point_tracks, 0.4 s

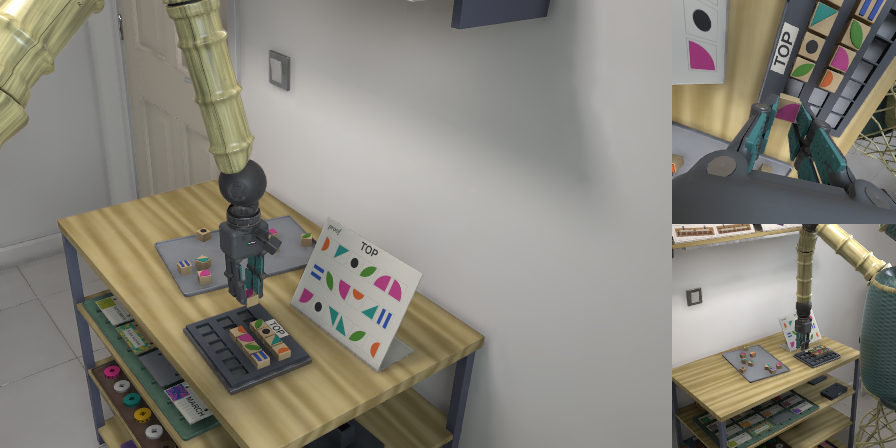R -179 127 1316, -4 88 48, -79 27 -55, 25. Base. Camera 825, 4 -88 -47
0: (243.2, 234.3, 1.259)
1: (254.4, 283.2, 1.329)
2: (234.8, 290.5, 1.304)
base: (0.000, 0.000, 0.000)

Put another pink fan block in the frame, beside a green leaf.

0: (245.3, 243.5, 1.250)
1: (254.5, 293.6, 1.316)
2: (238.7, 298.8, 1.298)
